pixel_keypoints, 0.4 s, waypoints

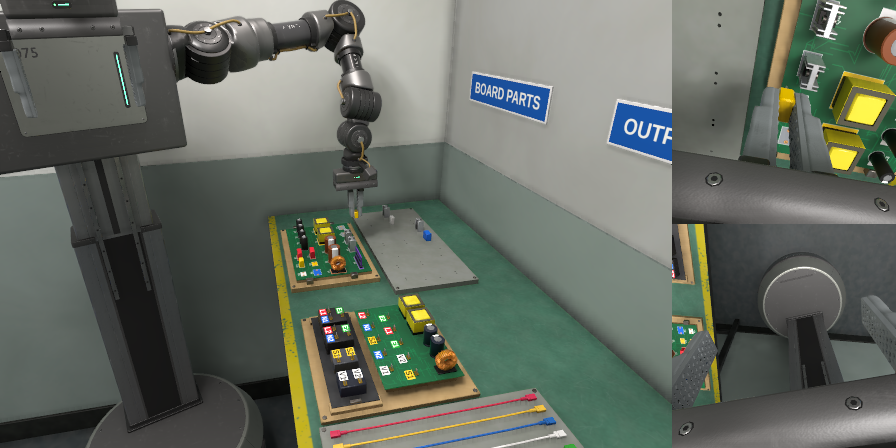R -310 -153 540, 3 91 42, -87 23 -44, 110. L 54 -34 1182, 4 91 42, -98 12 -16, 10. Base. Camera 564, -3 -91 -42

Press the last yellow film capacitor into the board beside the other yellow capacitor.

R227155503310308503195324503 L482450417480517421488516420 B500500500
